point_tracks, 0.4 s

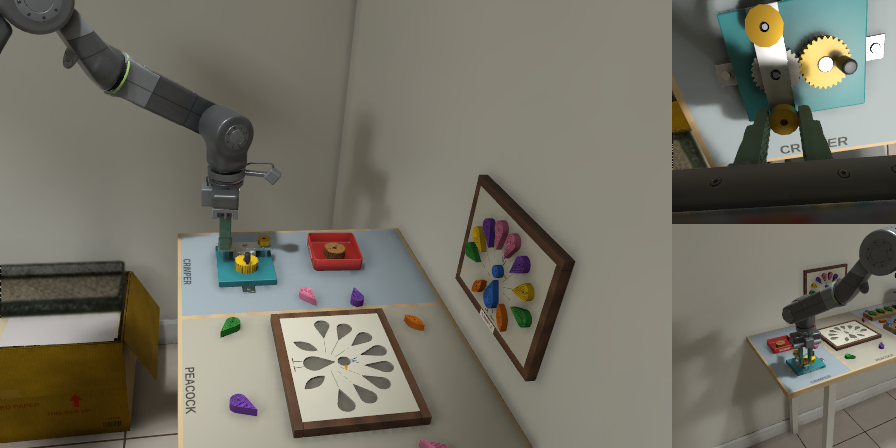R -217 29 1210, -10 87 47, 13 48 -87, 26. Camera 680, 10 -87 -48
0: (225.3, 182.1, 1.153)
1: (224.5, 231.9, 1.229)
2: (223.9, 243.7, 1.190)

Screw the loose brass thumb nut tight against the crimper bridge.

0: (225.0, 181.7, 1.153)
1: (226.4, 233.2, 1.224)
2: (222.3, 241.5, 1.195)
